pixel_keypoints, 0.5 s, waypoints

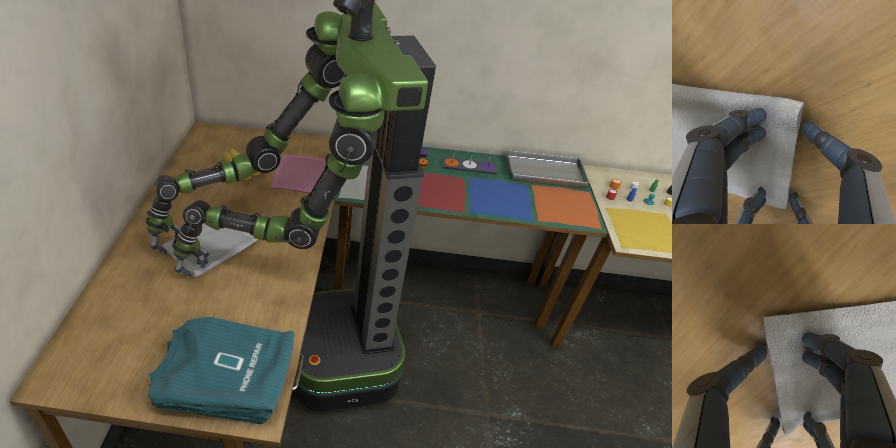R -592 79 1910, 10 71 69, 70 -55 46, 38, tips 0 -27 145, 12 28 146, -12 27 147. L -488 150 1836, 1 65 76, -71 54 -45, 38, tips 0 28 145, 12 -27 146, -12 -27 146. Base. Camera 2113, 5 -76 -65

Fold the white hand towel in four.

R325497503335533509339529499t500527491i500476494m500476494 L351532503358566509362560499t500473491i500524494m500524494 B500500500
